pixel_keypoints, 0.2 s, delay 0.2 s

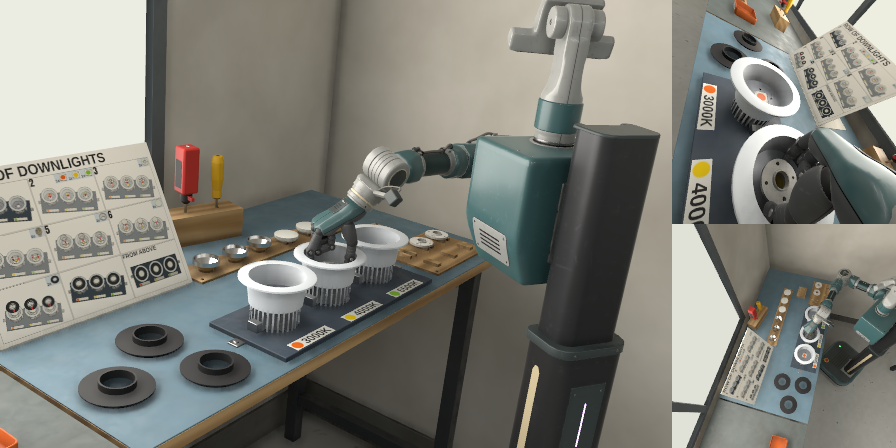R -13 83 1553, -8 94 33, -96 2 -29, 35, tips 15 13 124, 15 81 125, 7 45 63, -10 42 57, -22 42 51. Base. Camera 664, 9 -94 -33

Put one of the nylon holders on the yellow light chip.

R497475500506560501478561500t500498500i500502500m500500500r500499501l501499500 B500500500
